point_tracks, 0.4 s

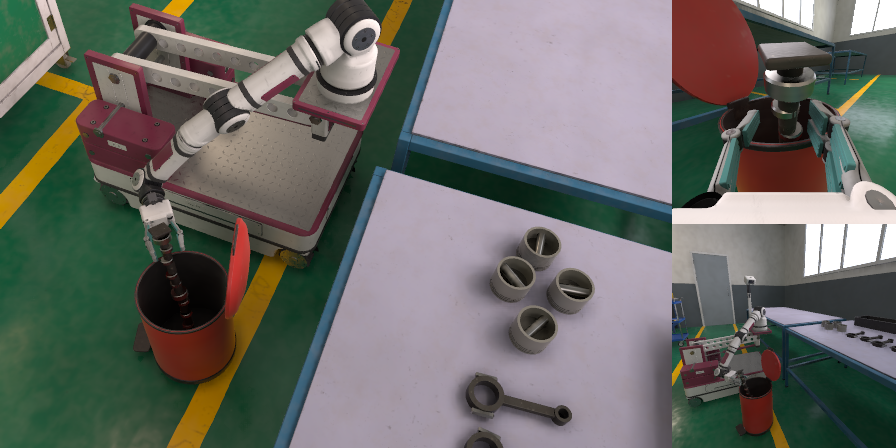R -451 66 1670, 37 76 -53, -93 28 -26, 62. Camera 1807, 9 -58 -81
0: (156.2, 213.6, 1.733)
1: (181.5, 243.1, 1.681)
2: (150.9, 252.0, 1.660)

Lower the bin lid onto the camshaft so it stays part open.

0: (150.3, 193.1, 1.724)
1: (177.2, 227.5, 1.700)
2: (146.9, 236.3, 1.679)
